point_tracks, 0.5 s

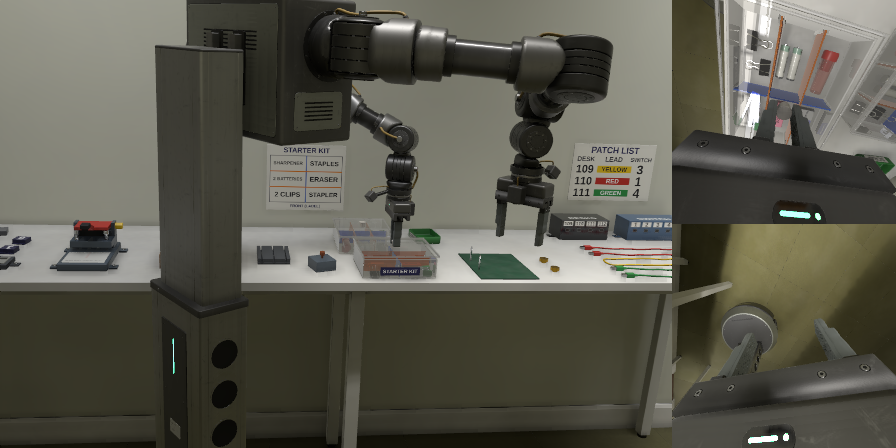R 394 24 1472, -4 96 27, 73 21 -64, 81. L 166 48 1915, -4 96 26, -14 -27 95, 20. Base. Camera 1431, 4 -96 -27
0: (524.8, 179.8, 1.440)
1: (497.4, 229.2, 1.505)
2: (540.0, 239.7, 1.440)
10: (397.3, 198.3, 1.883)
11: (392.8, 238.0, 1.934)
12: (396.0, 242.1, 1.896)
base: (0.000, 0.000, 0.000)

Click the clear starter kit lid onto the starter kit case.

0: (524.7, 179.7, 1.440)
1: (497.3, 229.2, 1.505)
2: (539.9, 239.6, 1.440)
10: (396.9, 202.4, 1.887)
11: (393.2, 242.9, 1.928)
12: (394.8, 245.0, 1.909)
